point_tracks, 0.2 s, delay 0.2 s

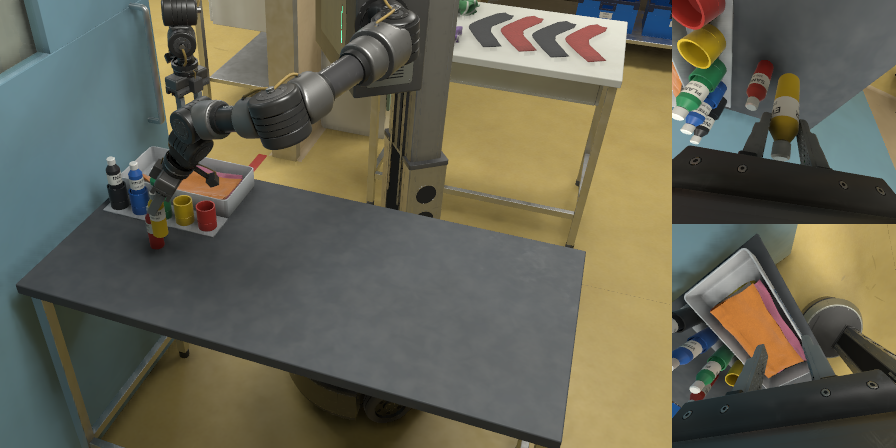R -393 -301 1938, -1 79 61, 61 -47 63, 46. L -415 -45 1650, -50 63 59, -17 60 -78, 35. Base. Camera 1142, 1 -80 -61
0: (184.9, 71.2, 1.865)
1: (181.0, 116.7, 1.917)
2: (199.1, 107.5, 1.959)
10: (174.7, 168.6, 1.579)
11: (151.0, 210.5, 1.629)
12: (159.7, 196.9, 1.671)
base: (0.000, 0.000, 0.000)

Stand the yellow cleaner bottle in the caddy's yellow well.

0: (184.9, 71.1, 1.865)
1: (180.9, 116.6, 1.917)
2: (199.1, 107.4, 1.959)
10: (191.1, 155.2, 1.606)
11: (167.6, 196.6, 1.657)
12: (175.4, 184.1, 1.697)
